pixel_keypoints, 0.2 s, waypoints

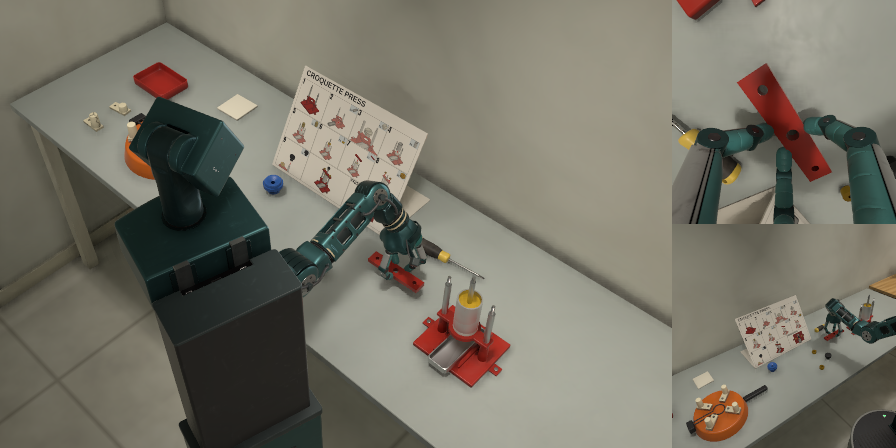R 153 104 1932, 1 68 74, -97 -16 16, 33, tips 0 -22 150, 29 17 152, -17 10 151. Base. Camera 1537, -1 -68 -73

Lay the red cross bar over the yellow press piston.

R574495476579548478563544477t500505499i485491494m510495495 B500500500
